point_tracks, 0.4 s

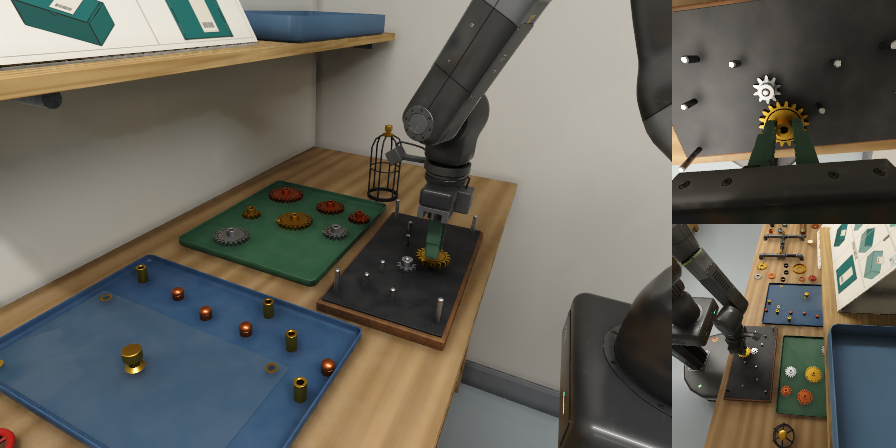R 165 39 731, -4 89 45, 44 -39 81, 18. Camera 428, 4 -89 -45
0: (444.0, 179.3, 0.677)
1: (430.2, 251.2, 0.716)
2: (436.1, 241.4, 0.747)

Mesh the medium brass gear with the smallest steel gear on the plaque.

0: (442.5, 191.1, 0.685)
1: (430.4, 259.0, 0.731)
2: (433.4, 253.7, 0.748)
